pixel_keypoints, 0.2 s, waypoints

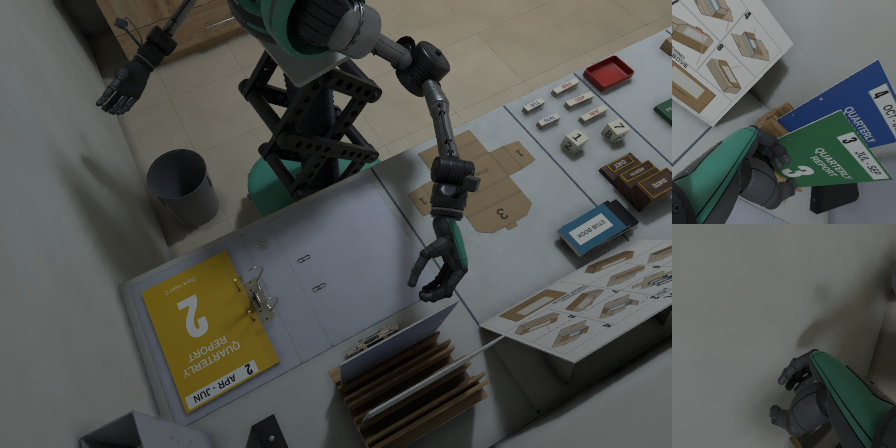R -597 -323 1238, -26 72 -65, -61 40 68, 30, tips 15 24 124, 21 70 125, 4 70 125, -12 70 121, -27 72 109. L 152 115 858, -70 70 -9, -70 -71 -8, 20, tips 15 -29 124, 21 -64 125, 4 -64 125, -12 -65 121, -27 -67 109. Base. Camera 1824, -5 -47 -88

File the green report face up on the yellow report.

R294277500272303498266321502t500499500i500500500r500500500l500500500 L651518483599577476612598470t500500500m500500500r500500500l500499500 B500500500
